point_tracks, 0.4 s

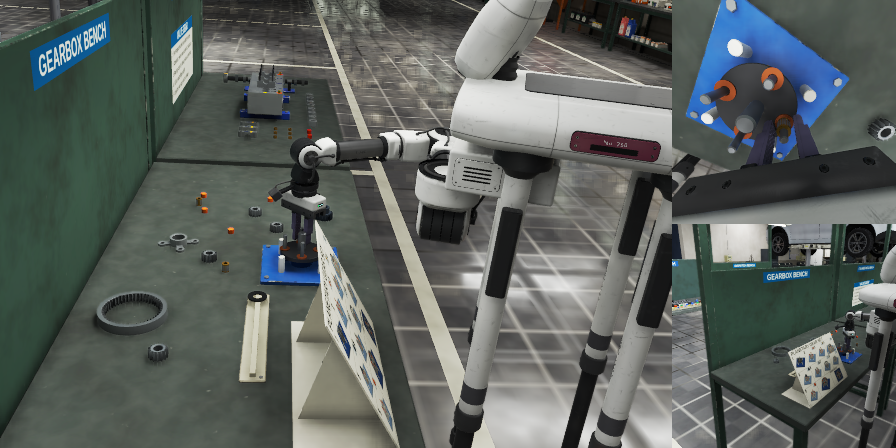R -88 33 1683, -7 91 41, -75 -32 58, 27. Base. Camera 786, 7 -91 -41
0: (303.0, 192.3, 1.634)
1: (307.3, 239.0, 1.670)
2: (294.1, 233.0, 1.696)
base: (0.000, 0.000, 0.000)

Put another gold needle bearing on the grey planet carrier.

0: (303.6, 181.1, 1.627)
1: (307.3, 228.0, 1.664)
2: (295.2, 222.6, 1.688)
